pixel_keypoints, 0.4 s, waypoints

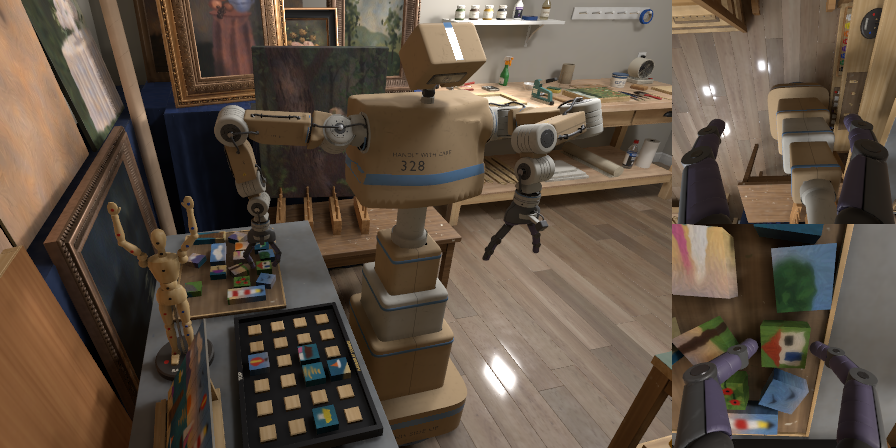R -250 138 1481, -2 86 50, 98 -9 19, 57, tips 0 -37 146, 0 37 147. L 464 74 1130, -2 86 51, -97 11 -23, 126, tips 0 75 146, 0 -74 147. Base. Camera 1648, 2 -86 -50

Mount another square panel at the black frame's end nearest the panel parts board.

R425517503415563501440558503t500500500i500500500 L684481501649546500697535500 B500500500
